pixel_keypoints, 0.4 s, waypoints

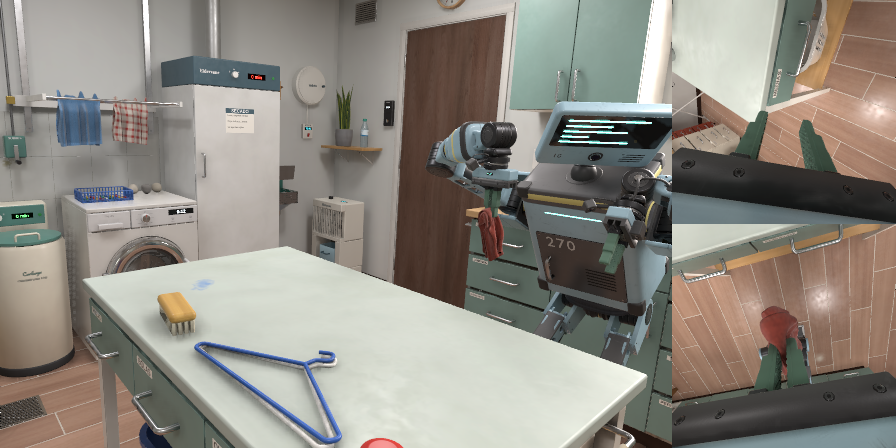R 425 -32 1323, -3 98 21, -65 -18 74, 8. L 626 91 1111, -46 86 -21, 61 48 63, 40. Base. Camera 1300, 3 -98 -20

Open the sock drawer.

R657416500658482498646480503 L786491500 B495529496
